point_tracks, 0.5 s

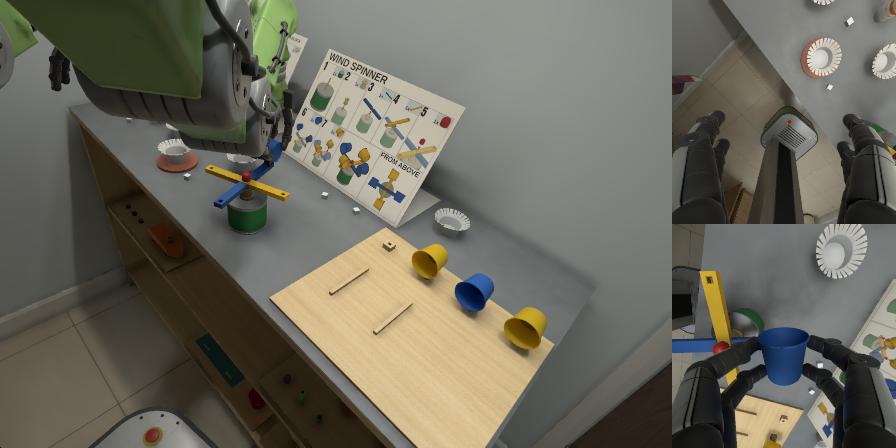R -142 -163 833, -12 76 64, 40 -55 73, 48, tips 19 -32 146, 18 32 146, -18 28 146, -18 -28 146. L -464 -276 773, -12 77 63, 99 4 14, 126, tips 18 74 147, 18 -74 147, -18 -74 147, -18 74 147. Base. Camera 568, 12 -76 -63
0: (268.7, 91.6, 0.757)
1: (259.7, 153.4, 0.808)
2: (276.5, 140.3, 0.858)
3: (0.019, -0.032, 0.146)
4: (0.018, 0.032, 0.146)
5: (-0.018, 0.028, 0.146)
6: (-0.018, -0.028, 0.146)
10: (82.7, 16.5, 0.697)
11: (139.2, 86.6, 0.783)
12: (59.8, 80.0, 0.763)
13: (0.018, 0.074, 0.147)
14: (0.018, -0.074, 0.147)
15: (-0.018, -0.074, 0.147)
16: (-0.018, 0.074, 0.147)
base: (0.000, 0.000, 0.000)

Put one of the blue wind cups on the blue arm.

0: (268.8, 91.5, 0.757)
1: (258.0, 154.7, 0.803)
2: (278.0, 139.0, 0.863)
3: (0.019, -0.040, 0.146)
4: (0.018, 0.040, 0.146)
5: (-0.018, 0.037, 0.146)
6: (-0.018, -0.036, 0.146)
10: (82.8, 16.5, 0.697)
11: (139.3, 86.6, 0.783)
12: (59.8, 79.9, 0.763)
